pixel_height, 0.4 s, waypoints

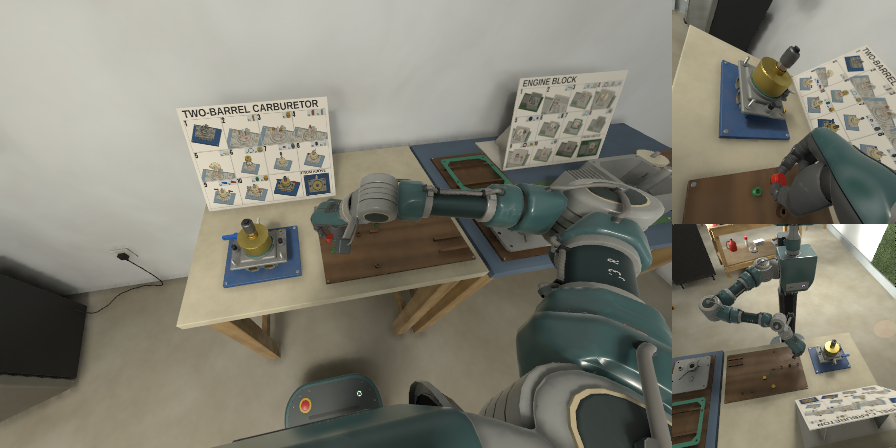R -20 482 332, 3 100 8, -88 -1 47, 3, tips 16 34 124, 17 58 125, 6 45 63, -10 42 56, -22 42 51. Base. Head -10 52. Camera 548, 0 79 61, 100 0 0

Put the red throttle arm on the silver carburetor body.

R292224094500534501497t501509498i501492497m500500500r500500500l500500500 B500500500
